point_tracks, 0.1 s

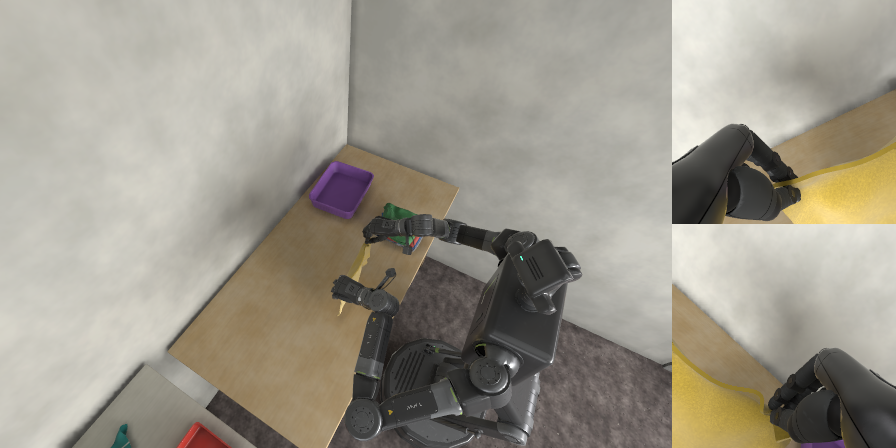R 124 61 1299, -34 47 81, -89 -45 -11, 0, tips 15 41 125, 23 52 126, 4 53 126, -13 47 122, -28 49 109. L 23 220 1211, -19 28 94, 84 53 1, 0, tips 17 -38 125, 22 -50 126, 9 -51 127, -13 -47 122, -28 -49 109. Base. Camera 1383, 0 -60 -80
0: (382.8, 224.4, 1.202)
1: (370.5, 240.6, 1.300)
2: (365.8, 238.2, 1.298)
3: (0.015, 0.041, 0.125)
4: (0.023, 0.052, 0.126)
5: (0.004, 0.053, 0.126)
6: (-0.013, 0.047, 0.122)
7: (-0.028, 0.049, 0.109)
10: (349.7, 282.3, 1.098)
11: (344.2, 287.8, 1.211)
12: (339.3, 284.7, 1.210)
13: (0.017, -0.038, 0.125)
14: (0.022, -0.050, 0.126)
15: (0.009, -0.051, 0.127)
16: (-0.013, -0.047, 0.122)
17: (-0.028, -0.049, 0.109)
base: (0.000, 0.000, 0.000)

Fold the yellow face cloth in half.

0: (384.6, 226.6, 1.211)
1: (372.8, 243.1, 1.309)
2: (368.0, 241.0, 1.307)
3: (0.019, 0.075, 0.108)
4: (0.018, 0.031, 0.116)
5: (0.005, 0.041, 0.121)
7: (-0.028, 0.048, 0.109)
10: (353.2, 280.3, 1.090)
11: (346.3, 288.4, 1.200)
12: (341.7, 284.8, 1.201)
13: (0.019, -0.075, 0.107)
14: (0.018, -0.031, 0.117)
15: (0.005, -0.039, 0.120)
16: (-0.013, -0.048, 0.122)
